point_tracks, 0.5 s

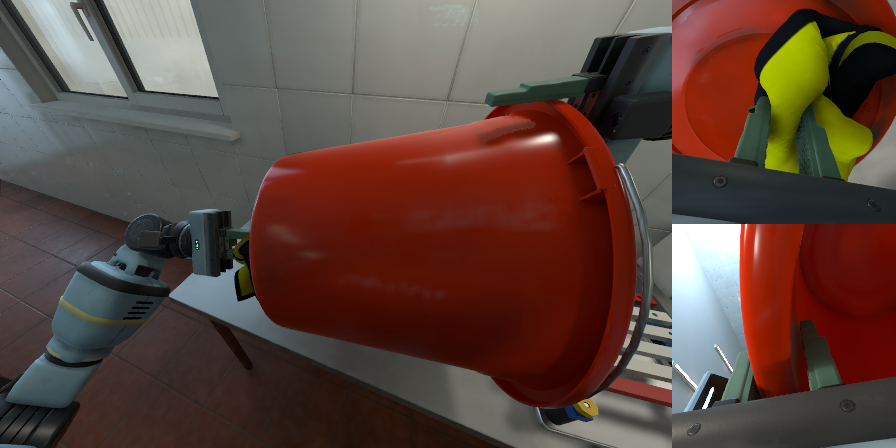R 169 -111 236, -98 2 21, 15 78 61, 28. L -126 38 386, 99 7 -15, -4 98 17, 21. Base. Head 0 40. Camera 614, 0 -77 -64
0: (639.1, 102.5, 0.211)
1: (502.5, 91.9, 0.221)
2: (489.1, 140.8, 0.251)
10: (199.9, 239.8, 0.404)
11: (262.3, 256.8, 0.390)
12: (262.0, 233.5, 0.383)
base: (0.000, 0.000, 0.000)
head: (0.001, 0.697)

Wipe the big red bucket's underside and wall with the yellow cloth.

0: (636.3, 106.3, 0.213)
1: (498.8, 104.7, 0.228)
2: (492.2, 125.3, 0.241)
10: (202.0, 197.2, 0.400)
11: (265.1, 210.0, 0.383)
12: (264.7, 190.5, 0.378)
